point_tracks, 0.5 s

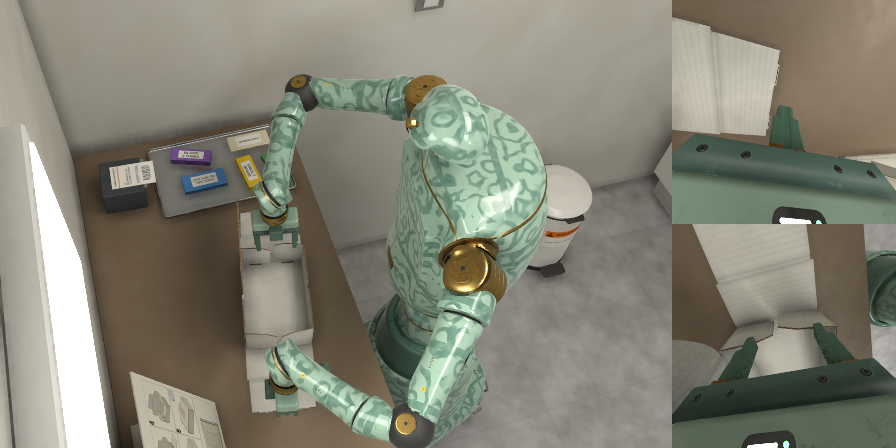R -150 50 1946, -2 58 81, 99 -9 9, 79. L -112 414 1736, -5 65 76, 10 76 -64, 0. Base. Camera 1705, 5 -58 -81
0: (273.4, 214.7, 1.849)
1: (255.8, 244.6, 1.942)
2: (295.1, 241.1, 1.951)
10: (284.8, 381.4, 1.645)
11: (285.2, 411.8, 1.729)
12: (284.6, 403.7, 1.742)
base: (0.000, 0.000, 0.000)

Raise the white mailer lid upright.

0: (272.6, 216.8, 1.856)
1: (254.9, 246.5, 1.949)
2: (294.3, 243.0, 1.958)
10: (284.3, 391.4, 1.673)
11: (284.8, 421.1, 1.757)
12: (284.1, 412.9, 1.770)
